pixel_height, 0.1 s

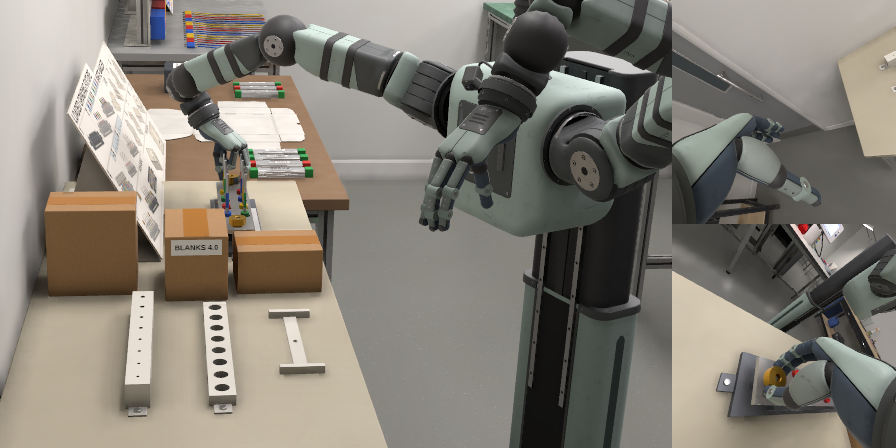R -184 650 2128, 1 100 0, 91 -1 -41, 23, tips 13 20 105, 20 56 105, 5 56 105, -9 36 47. L 150 387 1173, 0 100 0, 72 0 69, 81, tips 13 10 103, 18 -89 104, 3 -89 105, -11 -90 102. Base. Camera 718, 1 33 94, 100 -4 0

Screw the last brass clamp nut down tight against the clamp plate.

R230175068500541500485t501511498i499494498m500495498r500500500 L458208331 B500500500
